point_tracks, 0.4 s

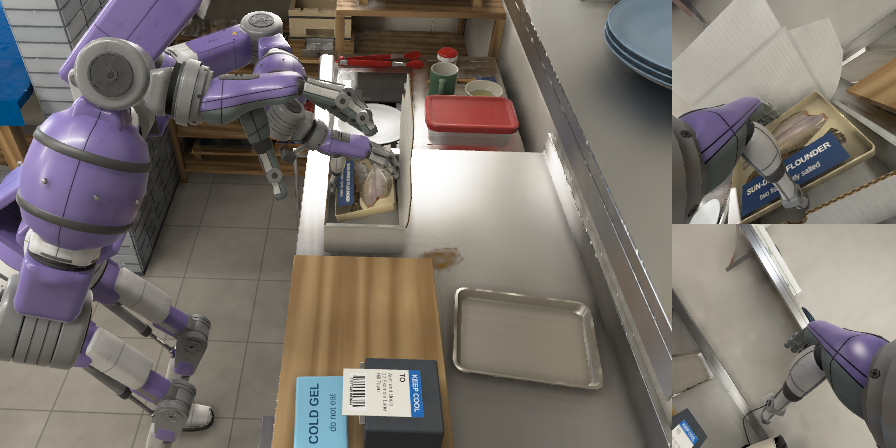R -17 -73 655, 60 73 34, 79 -60 -11, 96, tips 15 -12 123, 21 106 124, 4 106 125, -13 107 122. L 62 -87 1259, 35 69 63, -94 23 27, 96, tips 15 22 118, 21 -114 119, 4 -113 122, -13 -112 119. Base. Camera 885, 0 -73 -68
0: (248.9, 66.9, 0.614)
1: (278.4, 188.2, 0.661)
2: (361.9, 123.2, 0.649)
3: (0.015, -0.012, 0.123)
4: (0.021, 0.106, 0.124)
5: (0.004, 0.106, 0.125)
6: (-0.013, 0.107, 0.122)
10: (345.2, 137.0, 1.183)
11: (338.7, 188.5, 1.274)
12: (391.0, 174.8, 1.243)
13: (0.015, 0.022, 0.118)
14: (0.021, -0.114, 0.119)
15: (0.004, -0.113, 0.122)
16: (-0.013, -0.112, 0.119)
base: (0.000, 0.000, 0.000)

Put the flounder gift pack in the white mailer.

0: (248.6, 66.8, 0.614)
1: (278.2, 188.1, 0.661)
2: (361.7, 123.0, 0.649)
10: (350.2, 147.4, 1.199)
11: (339.2, 197.2, 1.289)
12: (391.8, 186.6, 1.264)
13: (0.012, 0.015, 0.120)
14: (0.021, -0.108, 0.121)
15: (0.004, -0.109, 0.122)
16: (-0.013, -0.104, 0.122)
